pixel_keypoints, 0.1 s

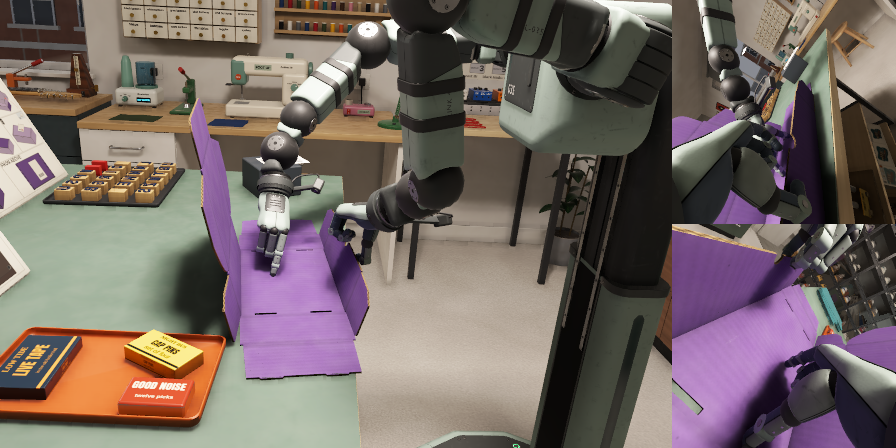R -113 64 1022, -20 93 31, 13 34 -93, 60, tips 13 -11 103, 13 86 105, 5 37 62, -8 34 56. L 17 44 945, -32 81 49, 54 58 -60, 28, tips 13 -10 91, 13 -65 91, 5 -37 63, -8 -34 55. Base. Camera 442, 5 -93 -36

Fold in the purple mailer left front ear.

R447464506436548499438570513t507513504i500489502m500500500r500500500 L547450499529553501514529498t500498499i500500500m500500500r500500501 B500500500
